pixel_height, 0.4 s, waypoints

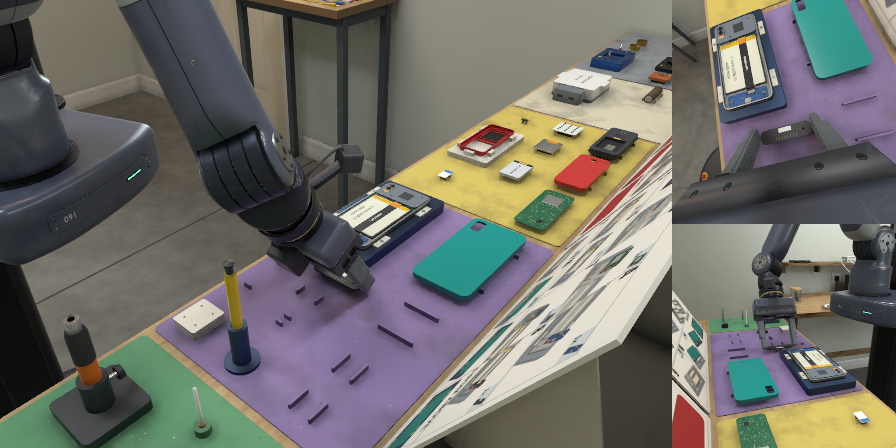R -1 426 551, 36 83 41, 75 0 -66, 71. Base. Camera 449, -1 55 83, 100 1 0

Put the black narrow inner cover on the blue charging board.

R338255034500500500495 B500500500
